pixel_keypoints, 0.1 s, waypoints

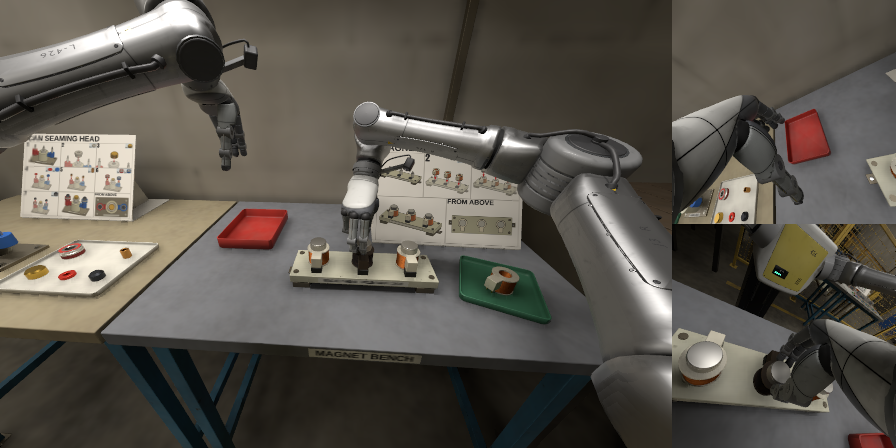R 61 42 543, 1 87 49, -38 45 -81, 35, tips 14 24 134, 26 75 135, 7 75 136, -11 47 60. L -211 -141 493, 0 88 48, 20 47 -86, 104, tips 9 10 133, 25 -112 135, 6 -113 135, -11 -113 131. Camera 393, 0 -87 -48

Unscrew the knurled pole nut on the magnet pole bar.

R529451497538519483514530511t499494500i499506500m500507500r500499506 L386299498393409498403389499
